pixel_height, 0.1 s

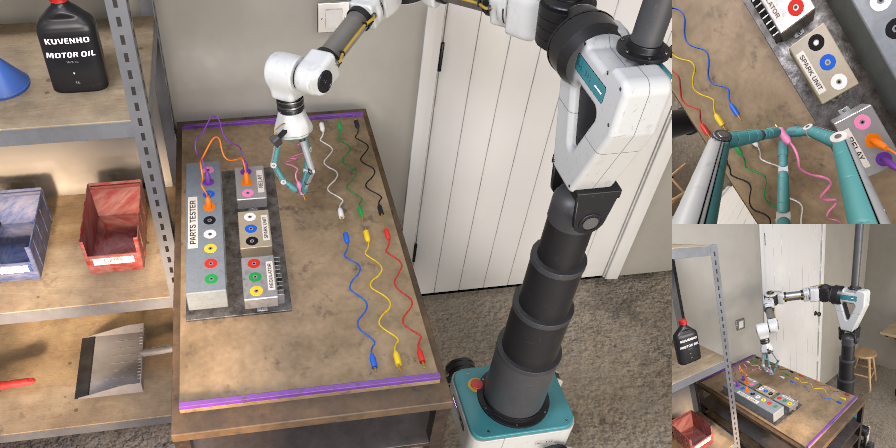R -65 1122 1274, 9 99 -14, -59 16 79, 9, tips 0 -12 198, 9 5 199, -10 4 199. Base. Camera 1229, 1 70 72, 100 -2 0

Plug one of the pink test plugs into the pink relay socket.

R284180120516461516491t500511496i481490492m521492491 B500500500
